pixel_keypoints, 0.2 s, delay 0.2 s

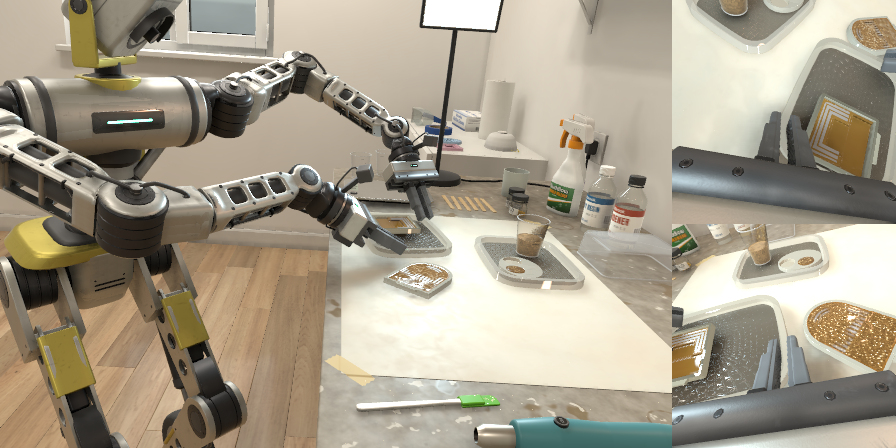R 110 38 951, 82 48 30, 13 35 -93, 9. L 189 -21 1129, 26 90 -36, -90 9 -42, 10. Camera 381, 6 -94 -34

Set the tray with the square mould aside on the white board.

R504489503556528511562544494 L570417502583490505590488501
